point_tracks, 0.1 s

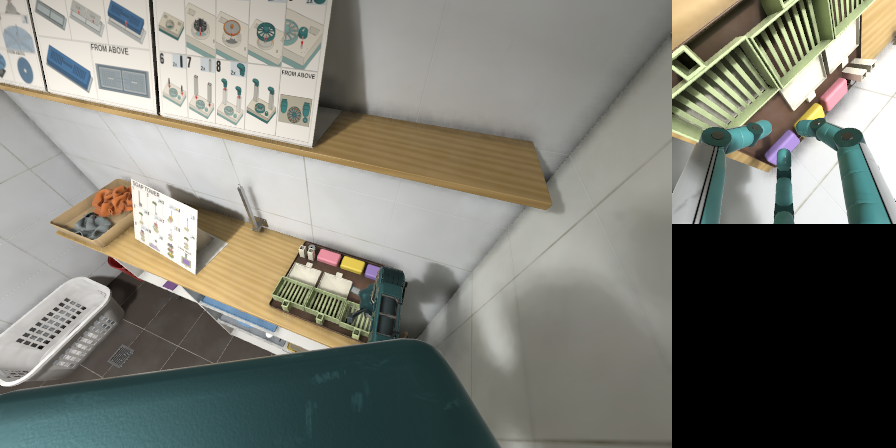R 95 252 851, -21 14 97, -1 -99 15, 35, tips 0 -26 152, 22 13 152, -23 13 152. Base. Head 83 49. Camera 1731, 0 -66 -75
0: (374.5, 300.0, 0.735)
1: (362.0, 302.5, 0.847)
2: (361.6, 286.4, 0.855)
3: (0.000, -0.026, 0.152)
4: (0.022, 0.013, 0.152)
5: (-0.023, 0.013, 0.152)
base: (0.000, 0.000, 0.000)
head: (1.448, 0.850)

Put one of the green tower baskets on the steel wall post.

0: (371.7, 302.2, 0.736)
1: (359.4, 304.5, 0.848)
2: (362.7, 288.8, 0.858)
